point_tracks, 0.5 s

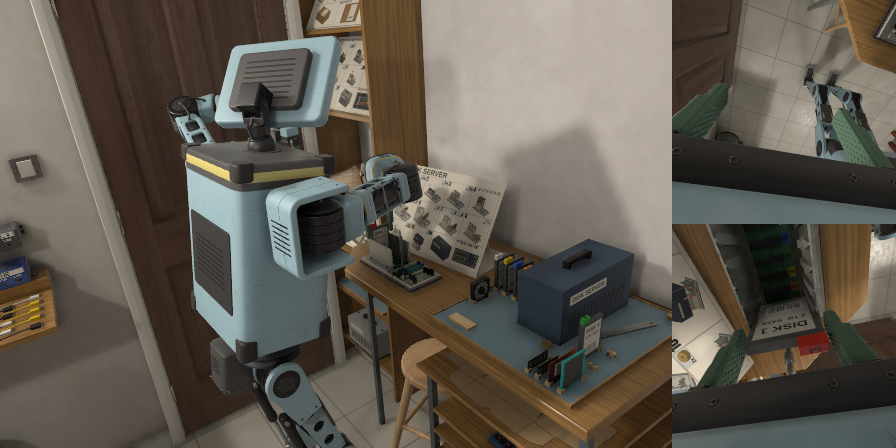R 145 22 1663, 11 92 39, -85 29 -44, 80. L -163 -220 1720, 12 92 39, 57 26 -78, 110. Base. Camera 791, -12 -92 -39
0: (375.4, 196.2, 1.616)
1: (390.2, 225.3, 1.685)
2: (366.1, 234.1, 1.641)
10: (282.6, 125.4, 1.673)
11: (297.7, 162.6, 1.669)
12: (278.9, 156.8, 1.770)
base: (0.000, 0.000, 0.000)

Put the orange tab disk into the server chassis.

0: (374.6, 184.3, 1.600)
1: (389.6, 214.2, 1.668)
2: (365.2, 222.8, 1.625)
10: (282.7, 125.4, 1.674)
11: (297.7, 162.7, 1.669)
12: (279.0, 156.8, 1.770)
